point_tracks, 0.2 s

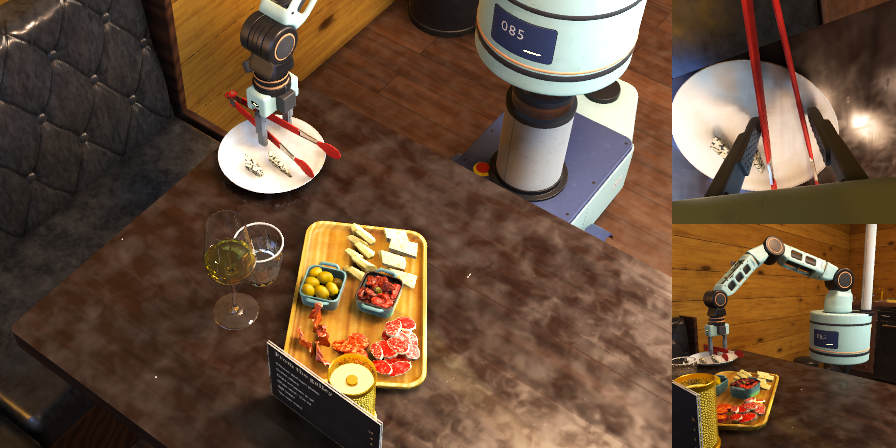R -114 -169 2050, 1 65 76, 68 -56 47, 53. Camera 1475, 0 -65 -76
0: (271.2, 84.9, 1.959)
1: (260.5, 142.8, 2.033)
2: (288.1, 122.8, 2.067)

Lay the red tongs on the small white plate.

0: (270.6, 79.4, 1.949)
1: (259.4, 138.2, 2.022)
2: (288.3, 117.4, 2.058)
